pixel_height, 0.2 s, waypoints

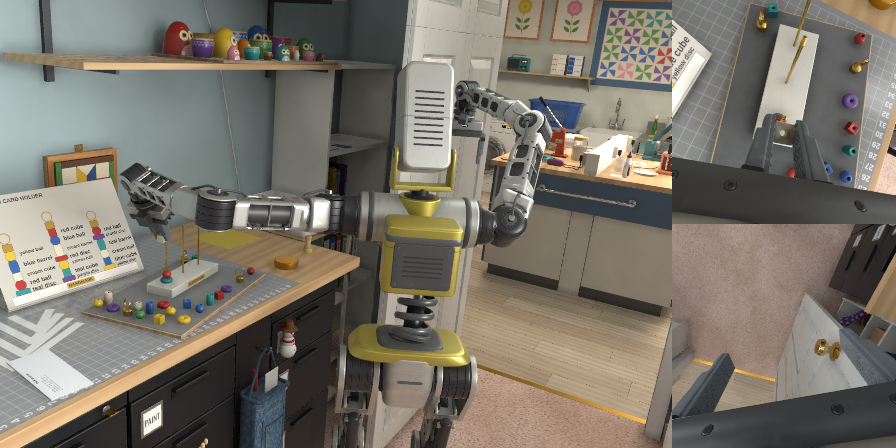R 408 326 1891, 0 100 0, -100 0 1, 110. L -438 540 1593, 17 86 49, 94 0 -34, 19. Base. Camera 719, 2 29 96, 100 -7 0

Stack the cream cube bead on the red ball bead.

R458158394 L165235172500500500481 B500500500
